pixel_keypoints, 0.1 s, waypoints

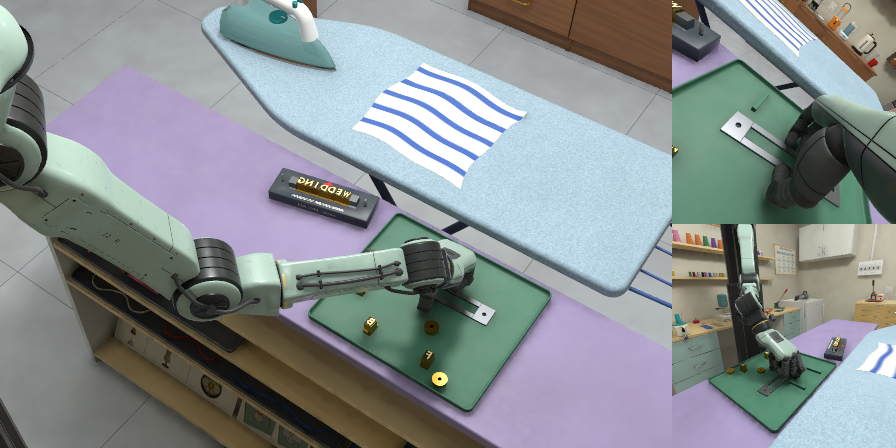R 186 125 1733, 0 65 76, 55 -64 54, 18, tips 22 30 130, 23 82 131, 8 52 90, -13 49 79. Camera 1408, -1 -65 -76

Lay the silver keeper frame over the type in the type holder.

R605540500595610501604592499t500502499i500500499m500500499r500500499
